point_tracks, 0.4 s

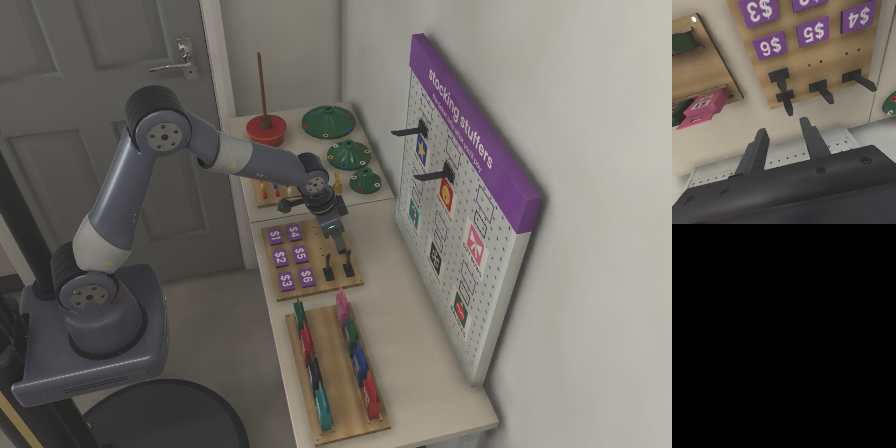R 5 29 1424, 27 59 76, -26 -72 65, 44. Base. Camera 1177, 0 -71 -71
0: (322.0, 203.7, 1.333)
1: (340.6, 245.4, 1.403)
2: (333.3, 225.4, 1.445)
base: (0.000, 0.000, 0.000)

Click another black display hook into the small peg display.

0: (325.2, 209.7, 1.377)
1: (331.0, 255.1, 1.441)
2: (324.6, 236.0, 1.484)
